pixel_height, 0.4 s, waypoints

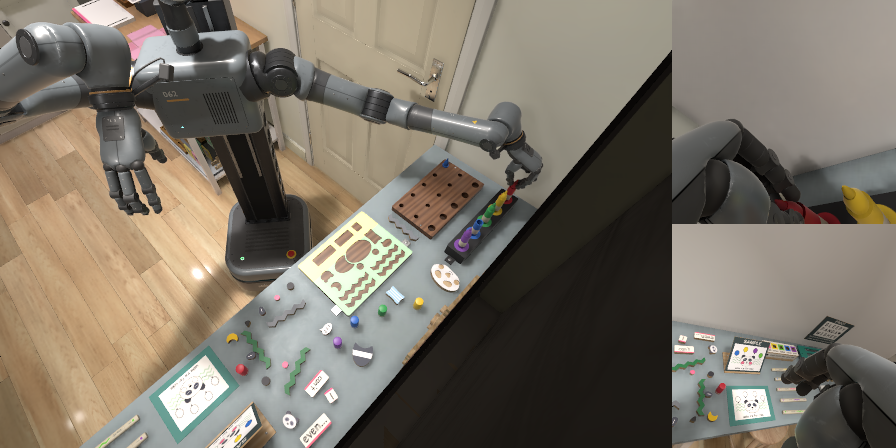R -350 504 411, 0 100 0, 8 0 -100, 96, tips 17 -13 122, 29 106 123, 6 107 125, -18 107 121. L 516 839 656, 2 100 -3, -92 3 38, 6, tips 17 -33 123, 24 -55 125, 6 -55 124, -14 -43 57. Base. Camera 967, -2 85 53, 100 3 0

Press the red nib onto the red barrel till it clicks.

R157182462500500501500t500500500 L513185108501500502494t502484495i499508497m500508497r500499499 B500500500
